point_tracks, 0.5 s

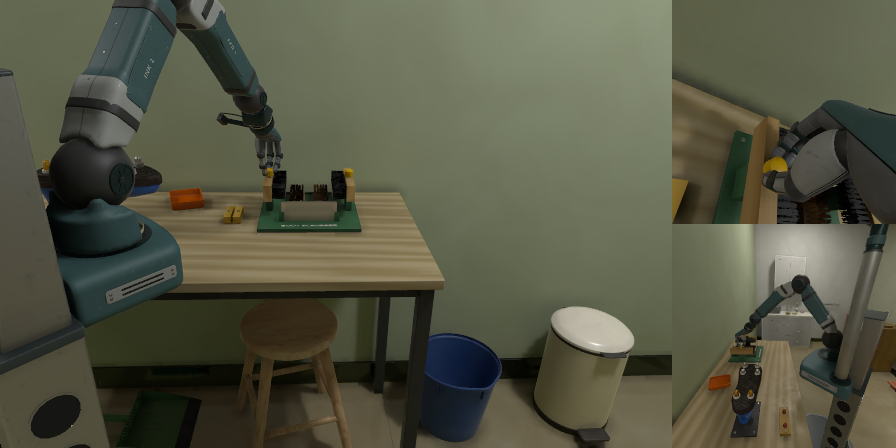R -184 -150 1310, -4 92 40, 36 -36 86, 16, tips 16 29 124, 21 60 126, 4 60 125. Base. Camera 522, 2 -91 -40
0: (266.9, 124.0, 1.262)
1: (264.2, 169.6, 1.294)
2: (270.5, 166.2, 1.325)
3: (0.016, 0.029, 0.124)
4: (0.021, 0.060, 0.126)
5: (0.004, 0.060, 0.125)
base: (0.000, 0.000, 0.000)

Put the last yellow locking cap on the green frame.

0: (267.1, 124.3, 1.262)
1: (262.3, 171.1, 1.284)
2: (272.7, 165.5, 1.336)
3: (0.015, 0.018, 0.124)
4: (0.021, 0.074, 0.125)
5: (0.004, 0.073, 0.125)
